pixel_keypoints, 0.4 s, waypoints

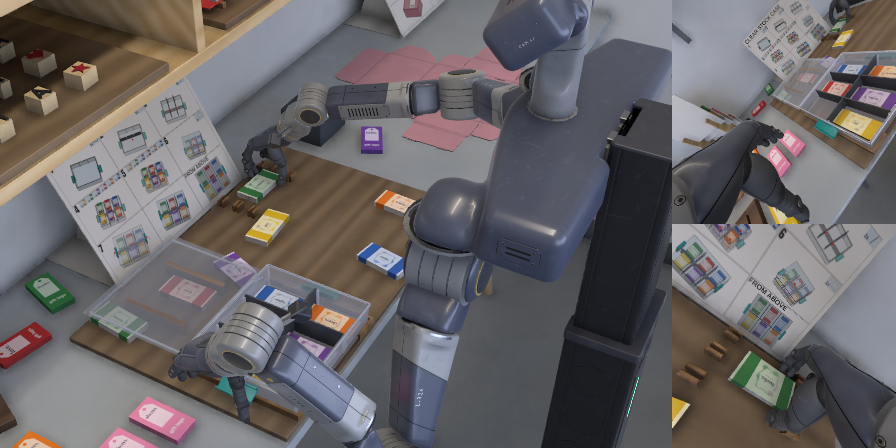R -152 -106 2008, 0 78 62, -86 -31 40, 58, tips 15 10 125, 23 83 126, 6 83 125, -10 40 66, -21 39 59. L -168 242 1334, 0 78 62, 64 48 -60, 96, tips 15 12 123, 21 -106 124, 4 -106 125, -13 -107 122, -28 -104 102. Base. Camera 1188, 0 -79 -62

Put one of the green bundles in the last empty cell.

R427360501444435502417421500t500504500i500496500m500496500r500500500l500500500 L378659500 B500500500
